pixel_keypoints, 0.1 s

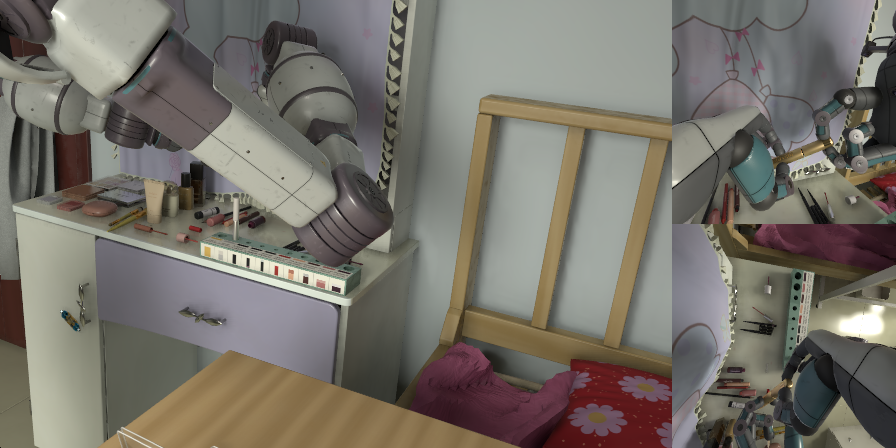R -170 -150 1416, -56 32 76, 21 95 -24, 3, tips 24 40 133, 28 71 135, 9 55 79. L -200 -126 1477, 71 70 9, -48 58 -66, 3, tips 24 -41 133, 27 -73 135, 9 -56 79. Base. Camera 551, 8 -94 -33

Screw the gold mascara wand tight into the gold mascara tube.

R447355500417386500419397501t500499500m500500500 L367354500405415501409409498t501493498i501507497m500500500 B500500500
